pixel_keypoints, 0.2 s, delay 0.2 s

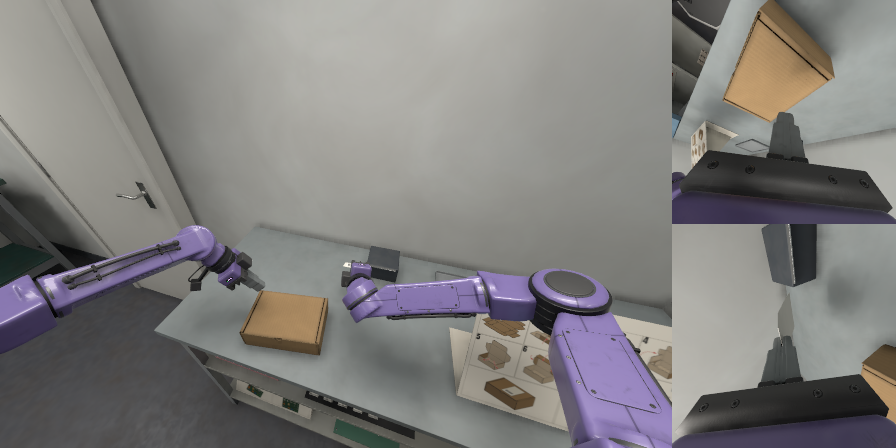R 61 136 689, 0 -14 99, -12 98 14, 0. L -223 177 648, 48 63 61, -32 -52 79, 0. Base. Camera 713, 0 -80 -60

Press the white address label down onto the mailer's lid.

R478616393481578411480592413 L396555549423581555427589549 B500500500
